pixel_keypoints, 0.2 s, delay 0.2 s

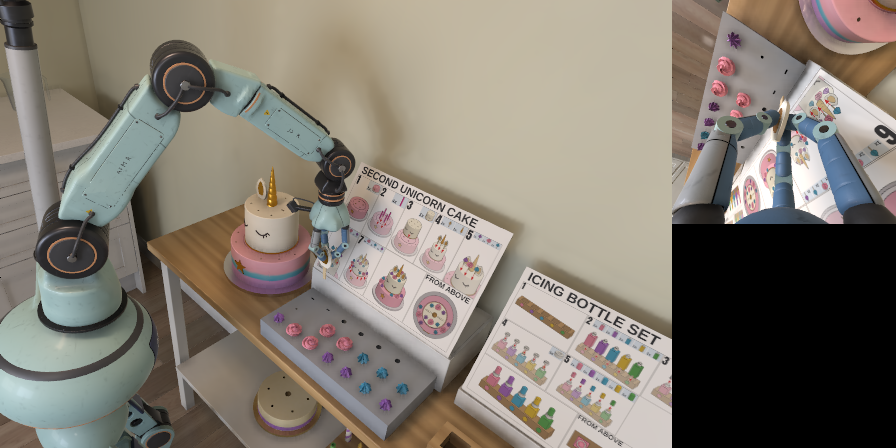R -22 71 1154, -7 84 54, 68 -35 64, 3, tips 0 -14 146, 3 3 145, -9 4 144. Base. Camera 845, 8 -84 -54

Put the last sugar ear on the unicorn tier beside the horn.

R473418523468484524472481519t500506497i492494495m507497496 B500500500
